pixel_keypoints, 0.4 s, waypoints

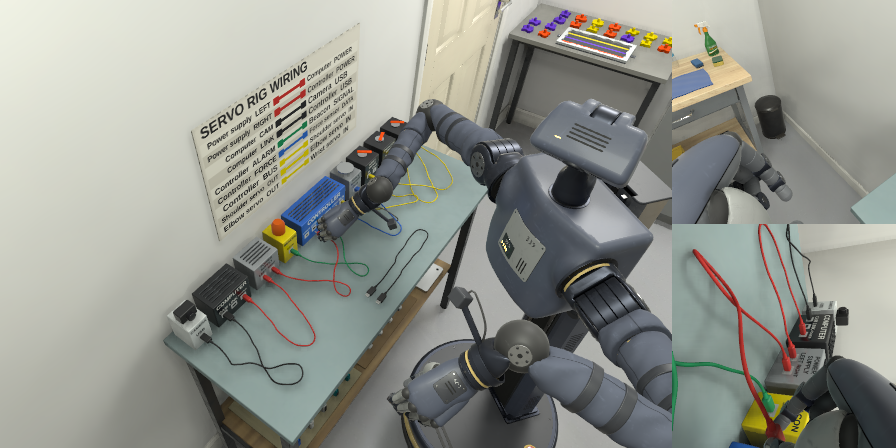R -37 30 1454, -55 24 80, -55 61 -57, 0, tips 16 36 124, 16 58 125, 6 45 63, -10 43 56, -22 42 51. L 109 276 824, -33 36 88, 76 -45 47, 9, tips 16 -30 124, 15 -64 125, 6 -43 74, -10 -40 66, -22 -39 59. Base. Camera 1172, 0 -68 -73

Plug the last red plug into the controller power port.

R503509533482520531480523535t502518493i504482492m500500501r500500500l500500500 L601740500t500500500i500500500m500500500r500500500l500500500 B500500500
